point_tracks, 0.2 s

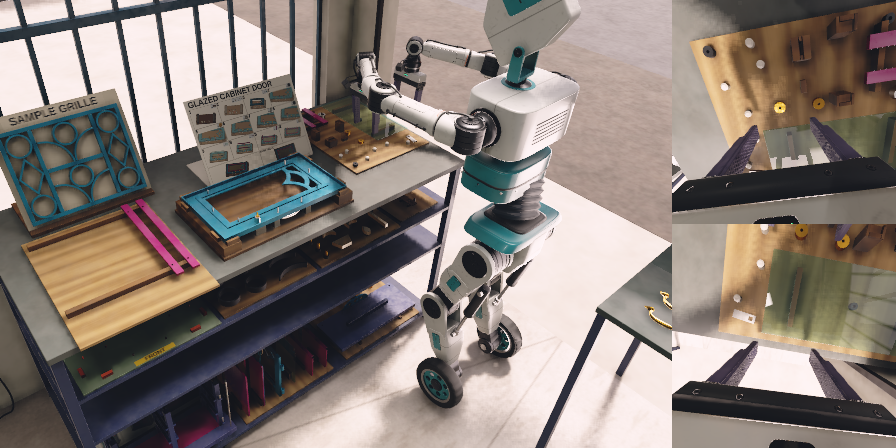R 272 -453 2303, -9 83 55, -66 -47 59, 95. L 114 -377 2193, 3 76 65, -63 -49 60, 95. Base. Camera 1123, 4 -79 -61
0: (407.9, 80.6, 2.236)
1: (413.7, 114.7, 2.269)
2: (392.6, 104.6, 2.337)
10: (364.9, 95.4, 2.115)
11: (355.1, 118.2, 2.227)
12: (375.1, 129.8, 2.158)
base: (0.000, 0.000, 0.000)

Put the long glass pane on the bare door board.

0: (405.1, 85.9, 2.256)
1: (410.5, 119.6, 2.291)
2: (389.8, 109.0, 2.357)
10: (362.8, 100.6, 2.136)
11: (352.9, 122.5, 2.249)
12: (372.5, 134.6, 2.181)
